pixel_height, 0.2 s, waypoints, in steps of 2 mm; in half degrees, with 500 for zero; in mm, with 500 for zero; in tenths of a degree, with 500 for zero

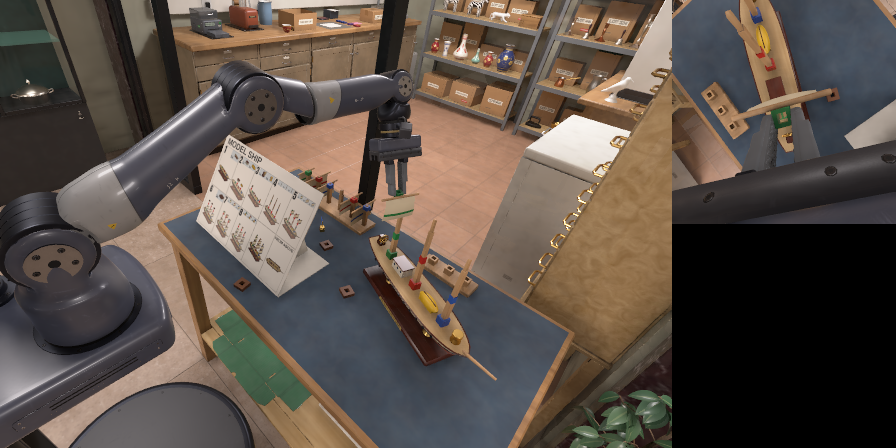R 178 441 703, 16 91 -37, -92 0 -39, 17. Base. Camera 1506, 5 62 78, 100 -8 0

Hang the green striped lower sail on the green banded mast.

R398189532500500500483 B500500500
